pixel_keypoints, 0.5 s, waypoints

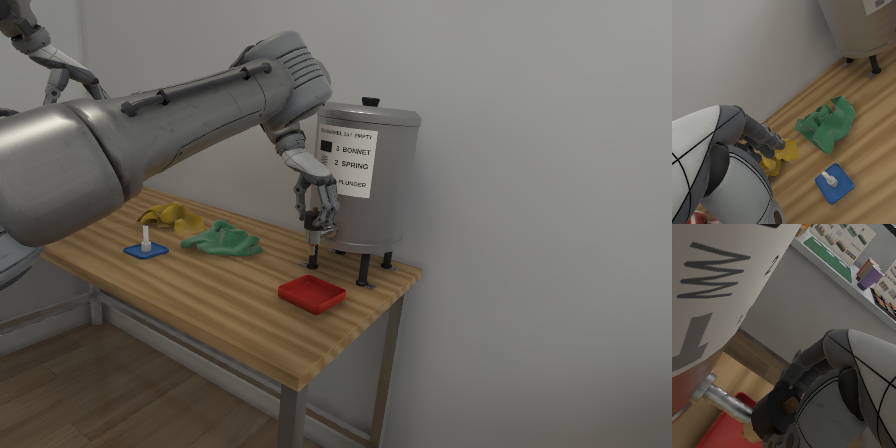R -48 -15 882, -10 95 28, 85 23 -47, 38, tips 14 25 134, 25 79 135, 6 79 136, -11 75 132. L -544 -219 853, -10 95 29, -58 17 -79, 104, tips 9 10 133, 25 -112 135, 6 -113 135, -11 -113 131. Camera 1226, 10 -95 -29

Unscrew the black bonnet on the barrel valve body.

R482406498468487478486489519t504542483i498472491m499483495r500496500 L239254500210343500274346500
